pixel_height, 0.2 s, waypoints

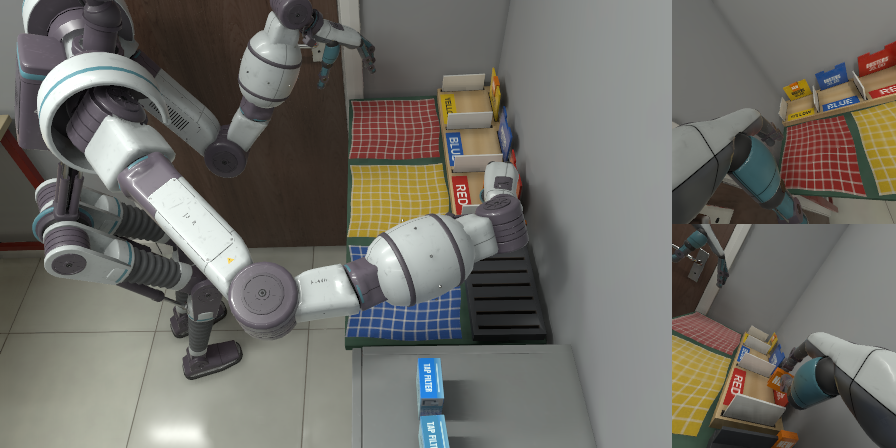R 276 972 832, 13 90 41, 27 -43 86, 0, tips 28 74 141, 32 99 157, 7 50 80. L -46 923 1239, 0 100 0, -91 0 -41, 119, tips 21 14 152, 30 -130 154, 6 -130 154. Base. Camera 1125, -6 78 62, 100 8 0

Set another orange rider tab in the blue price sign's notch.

R490187157501513500500t501503497i500496500m500500501 L345074202
